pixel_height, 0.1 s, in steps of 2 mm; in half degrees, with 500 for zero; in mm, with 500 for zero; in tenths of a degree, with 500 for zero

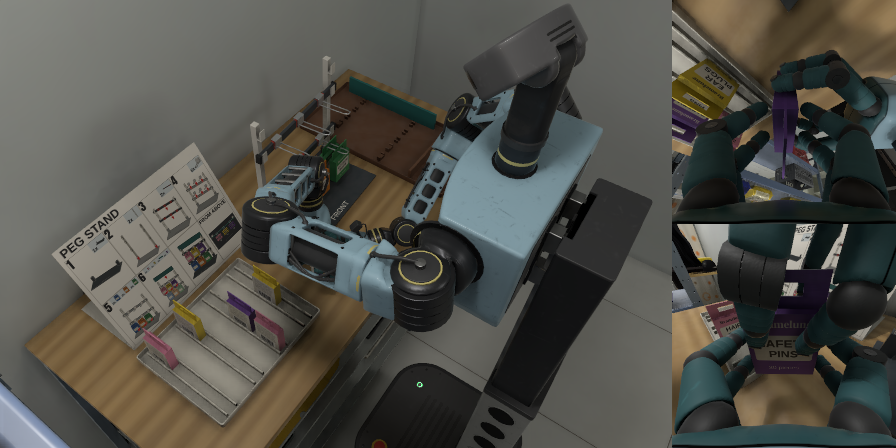R -43 1123 805, -95 20 -25, -25 1 97, 65, tips 19 -40 131, 19 41 131, -19 41 131, -19 -41 131. L -48 1087 804, 6 97 -25, 97 0 24, 33, tips 19 24 131, 19 -24 131, -19 -25 131, -19 25 131. Base. Camera 2015, 0 77 63, 100 0 0

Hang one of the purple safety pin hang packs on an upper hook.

R316260446500500500485t500506500i500491499m500490499r500510499 L314249467500500500501t500500500i500500500m500500500r500500500
